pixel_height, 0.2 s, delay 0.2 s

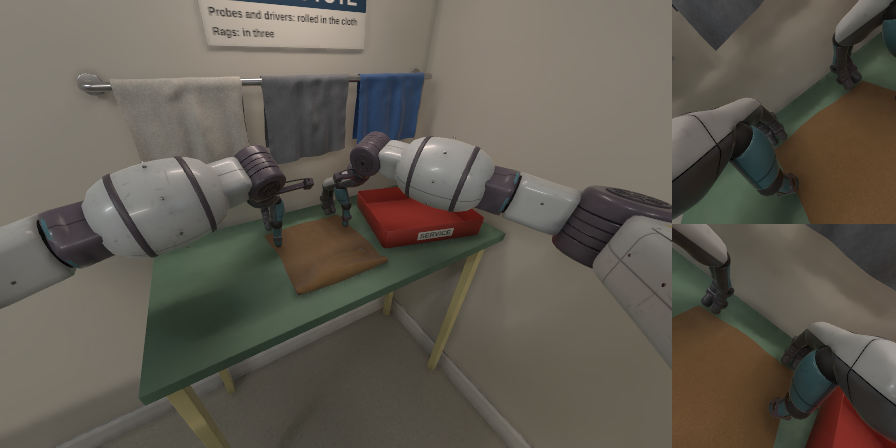R 2 407 680, 0 100 0, -56 0 83, 67, tips 21 14 154, 30 101 154, 6 101 154. L -172 404 583, 0 100 1, 35 1 -94, 66, tips 21 -15 153, 30 -101 155, 6 -101 155. Base. Head -17 33. Camera 438, 0 54 84, 100 0 0

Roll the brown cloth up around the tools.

R336215027500500500499t500500500i500500500m500500501 L275232030t500500501i500501500m500500500 B500500500
